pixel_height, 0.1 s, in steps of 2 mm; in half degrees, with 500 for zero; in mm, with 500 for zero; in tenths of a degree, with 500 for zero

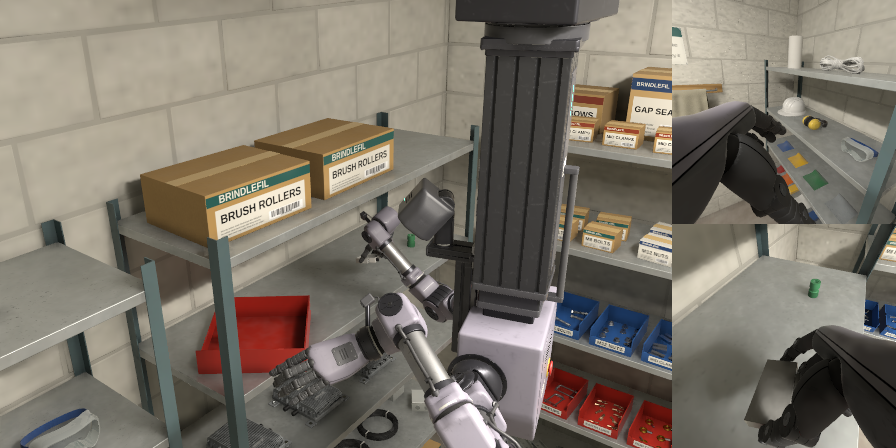R 87 964 2018, -52 85 9, 54 25 80, 49, tips 14 4 125, 25 92 125, 5 45 63, -12 42 56, -28 39 51. L -86 726 1021, -58 73 37, 73 26 63, 96, tips 15 12 123, 26 -105 124, 5 -106 125, -16 -106 122, -40 -102 103. Base. Camera 2400, -1 38 92, 100 3 0

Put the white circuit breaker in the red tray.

R355259722494482501485t506540493i496459493m500500500r500501500l500499500 L300371837 B500500500
